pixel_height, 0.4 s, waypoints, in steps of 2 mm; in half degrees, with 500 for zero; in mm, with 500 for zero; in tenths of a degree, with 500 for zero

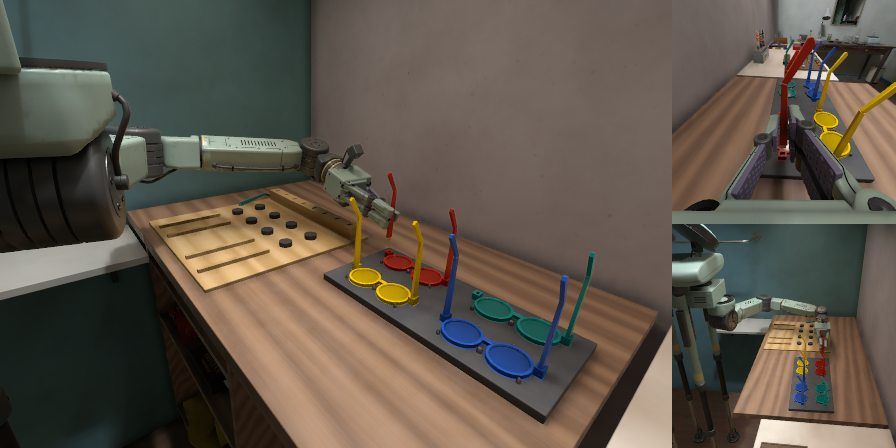R 106 233 638, 63 30 -72, -74 -3 -67, 10. Base. Camera 1135, 1 37 93, 100 -3 0

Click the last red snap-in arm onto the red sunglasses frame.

R386217447500501498490 B500500500
